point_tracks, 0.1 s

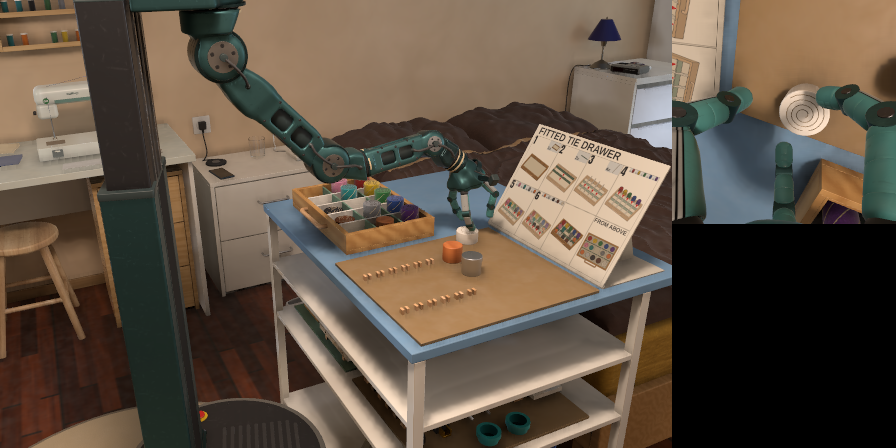R 355 -17 1678, 28 87 41, -95 32 -3, 65, tips 0 -40 152, 35 20 153, -36 21 152. Base. Camera 724, -3 -92 -39
0: (463.9, 174.7, 1.629)
1: (488.7, 211.3, 1.680)
2: (457.6, 221.9, 1.677)
3: (0.000, -0.040, 0.152)
4: (0.035, 0.020, 0.153)
5: (-0.036, 0.021, 0.152)
base: (0.000, 0.000, 0.000)

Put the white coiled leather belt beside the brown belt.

0: (463.5, 177.2, 1.630)
1: (489.6, 213.1, 1.682)
2: (456.5, 224.7, 1.679)
3: (0.000, -0.044, 0.152)
4: (0.038, 0.022, 0.153)
5: (-0.038, 0.022, 0.152)
